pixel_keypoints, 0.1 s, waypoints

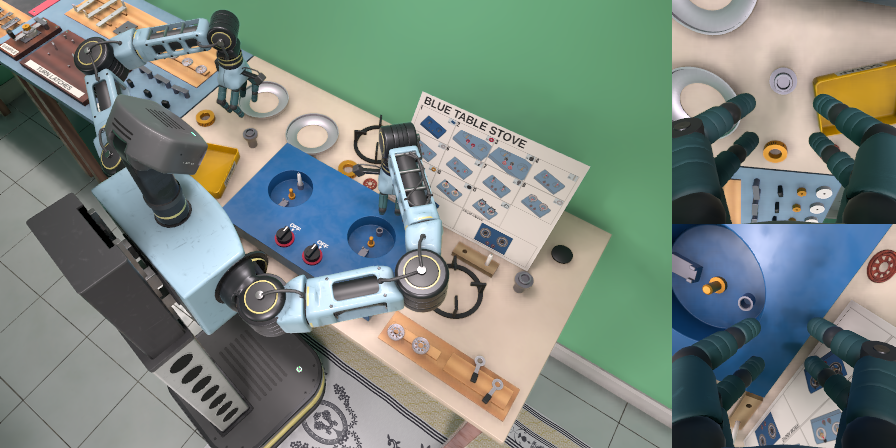R 131 -54 1220, 2 53 85, 10 -85 52, 36, tips 19 -26 131, 19 26 131, -19 26 131, -19 -25 131. L -246 -316 1330, 3 53 85, -48 75 -46, 45, tips 19 31 131, 19 -30 131, -19 -30 131, -19 30 131. Base. Camera 1120, -3 -53 -85

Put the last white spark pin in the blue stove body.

R585435484580498483580465487t500500500i500500500m500499500r500500500 L396264500397331499413305501i500499500m500500500r500499500 B500500500
